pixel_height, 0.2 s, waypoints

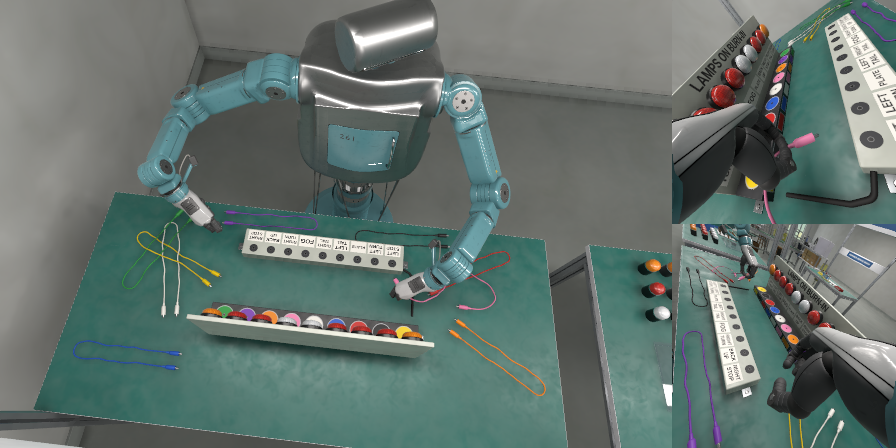R -312 1100 506, 21 97 15, 56 0 -83, 9, tips 17 30 106, 18 64 108, 6 44 74. L 237 1205 327, -2 100 7, 90 -1 44, 0, tips 19 -41 106, 19 -50 107, 7 -45 62. Base. Camera 1293, 3 91 41, 100 -3 0

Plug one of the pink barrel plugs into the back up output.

R215220193500500500499t499500499i500500500m500500500 L383291089486525495500t501488493i502511493m500500500 B500499500
